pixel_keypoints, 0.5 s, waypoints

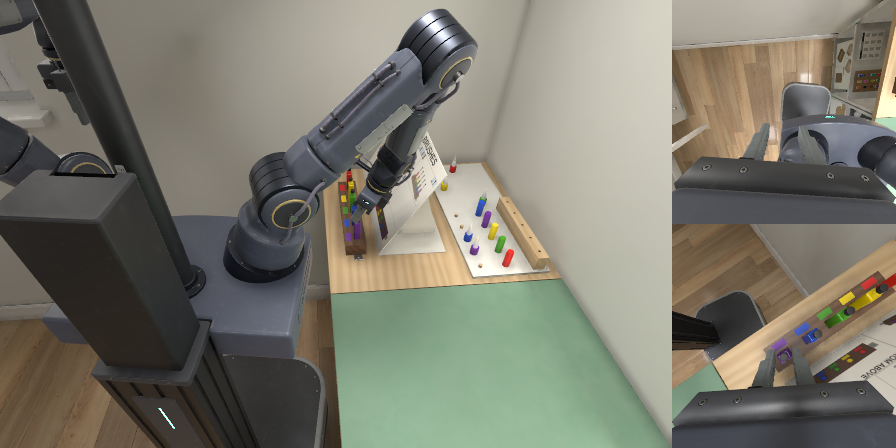R 59 -26 1052, -35 57 75, 44 -60 67, 23. L -515 -226 842, 2 75 66, 100 4 -8, 40. Base. Camera 806, -2 -74 -67

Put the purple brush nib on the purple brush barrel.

R550435466526490462534470473 L234256500 B500500500
